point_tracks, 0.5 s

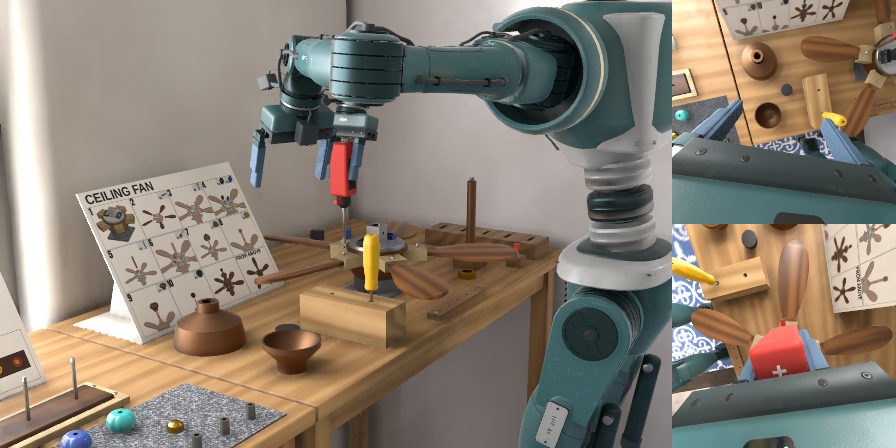R 14 -103 1769, -14 99 1, -82 -12 56, 42. L -78 -82 1446, -16 85 51, 86 -13 49, 110. Base. Camera 1358, -1 -97 -23
0: (350.0, 113.8, 1.767)
1: (354.4, 173.7, 1.751)
2: (329.3, 171.0, 1.786)
10: (298.3, 108.0, 1.385)
11: (322.0, 170.0, 1.478)
12: (252.7, 178.0, 1.414)
base: (0.000, 0.000, 0.000)

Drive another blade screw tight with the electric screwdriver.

0: (350.0, 121.3, 1.771)
1: (352.2, 180.9, 1.758)
2: (331.2, 178.5, 1.787)
10: (298.4, 107.9, 1.385)
11: (322.1, 170.0, 1.478)
12: (252.8, 178.0, 1.414)
